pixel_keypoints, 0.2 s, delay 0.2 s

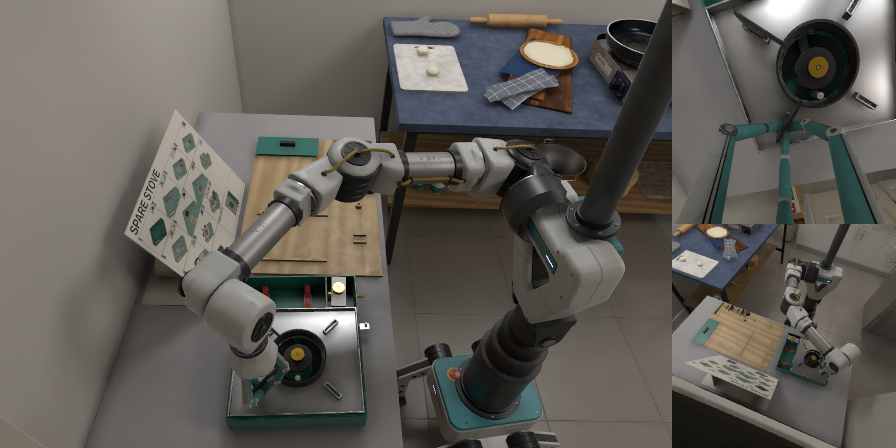R -145 315 873, -4 64 77, 73 54 -41, 0, tips 0 -8 199, 4 4 199, -4 4 199. Base. Camera 963, 4 -66 -75

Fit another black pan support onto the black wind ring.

R418709508422740507428751507t500507498i492494497m508494497 B500500500
